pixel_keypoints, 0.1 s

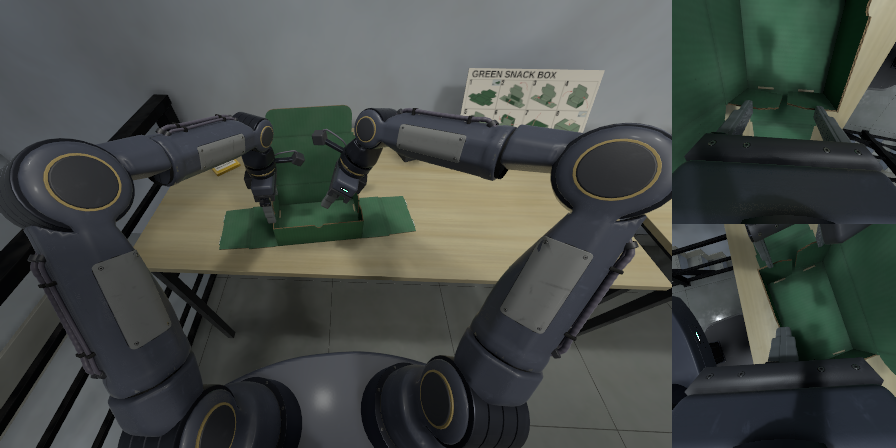R -22 -53 633, -45 54 72, 16 -74 65, 0. L -172 -53 711, 0 60 80, 9 80 -60, 89. Base. Head -5 52. Camera 615, 0 -62 -79

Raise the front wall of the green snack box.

R536403506514461517520452522 L427424518435498508438451517 B500500500
